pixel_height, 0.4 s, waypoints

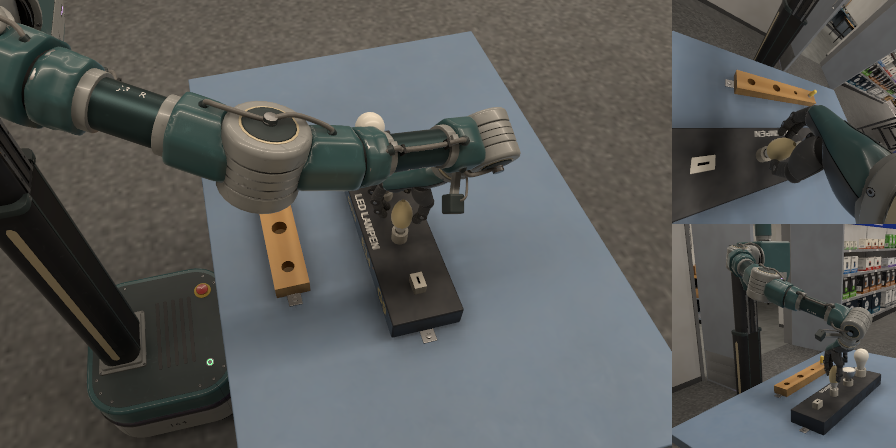R 91 758 570, 0 100 2, -93 0 36, 40, tips 15 19 124, 24 74 125, 7 74 125, -10 40 66, -21 39 60. Base. Camera 874, -2 81 59, 100 2 0

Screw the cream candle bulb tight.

R401212117498456500501t500499500i500500500r500500500l500500500 B500500500
